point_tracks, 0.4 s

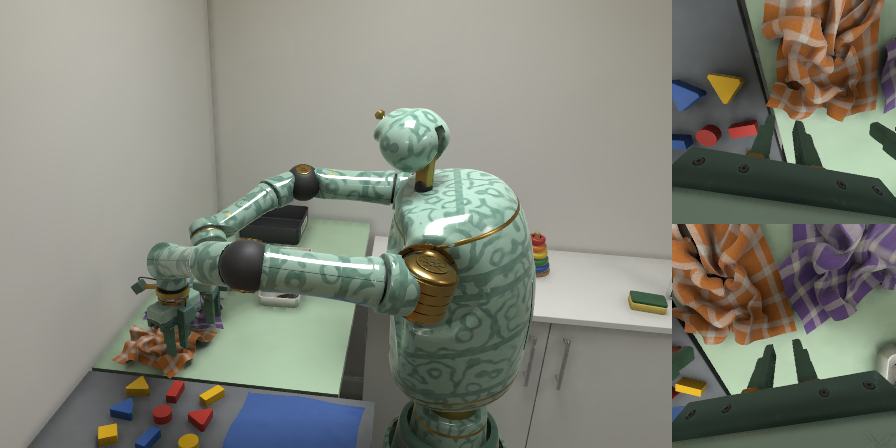R -295 219 1445, -2 92 40, 15 -39 91, 25. L -347 268 1320, -3 91 41, 53 -33 78, 26. Base. Camera 857, 3 -91 -40
0: (209.1, 269.8, 1.397)
1: (208.9, 319.0, 1.425)
2: (215.1, 309.1, 1.465)
10: (172.6, 298.0, 1.272)
11: (184.6, 340.1, 1.338)
12: (169.1, 350.3, 1.302)
base: (0.000, 0.000, 0.000)

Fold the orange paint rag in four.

0: (209.2, 280.2, 1.408)
1: (209.0, 328.8, 1.436)
2: (215.2, 318.7, 1.476)
10: (172.9, 309.7, 1.284)
11: (184.7, 350.8, 1.350)
12: (169.4, 361.2, 1.315)
